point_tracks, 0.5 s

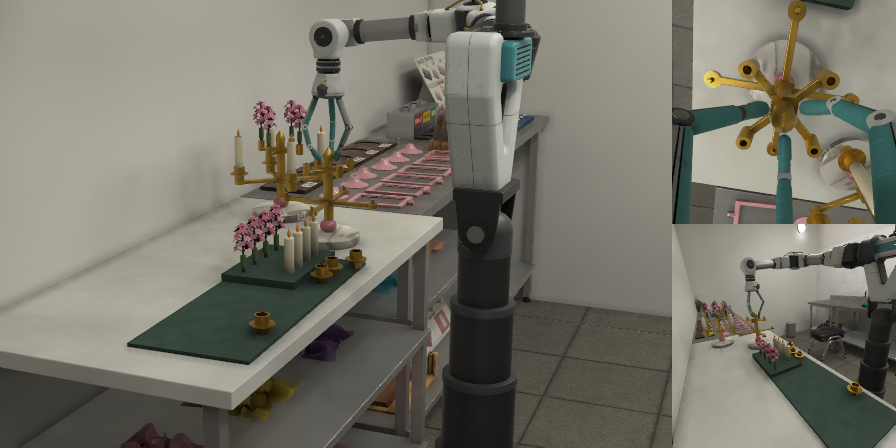R -19 -170 2562, 0 97 26, -76 -17 63, 36, tips 0 -24 199, 21 12 200, -21 13 200. Base. Camera 728, 0 -97 -26
0: (327.4, 105.5, 2.531)
1: (336.1, 155.4, 2.545)
2: (318.9, 152.5, 2.579)
3: (0.000, -0.024, 0.199)
4: (0.021, 0.012, 0.200)
5: (-0.021, 0.013, 0.200)
base: (0.000, 0.000, 0.000)

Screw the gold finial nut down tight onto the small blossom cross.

0: (327.6, 104.9, 2.529)
1: (337.3, 154.5, 2.546)
2: (318.2, 152.2, 2.574)
3: (0.000, -0.023, 0.199)
4: (0.021, 0.012, 0.199)
5: (-0.021, 0.012, 0.199)
